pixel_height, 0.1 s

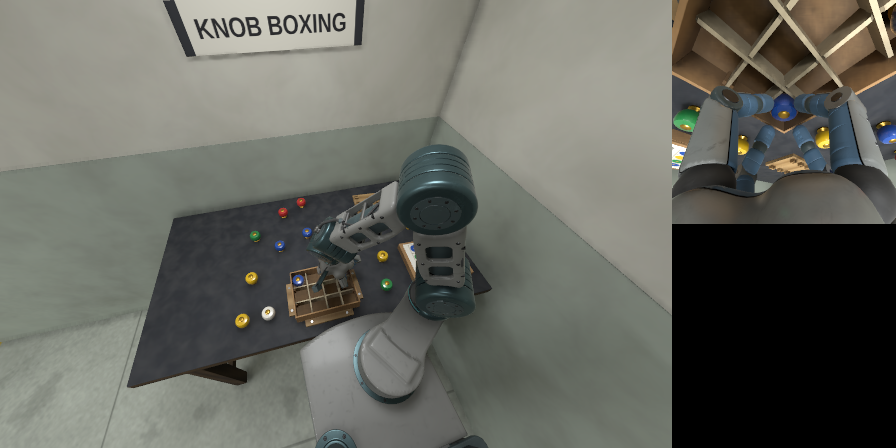R 16 684 370, 16 95 27, -26 -22 94, 42, tips 0 -30 157, 30 0 157, 0 31 158, -31 0 158. Base. Camera 740, 0 77 64, 100 0 0

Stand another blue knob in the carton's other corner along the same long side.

R340267057500500500503t500500500i502500500m500502500r498500500 B500500500
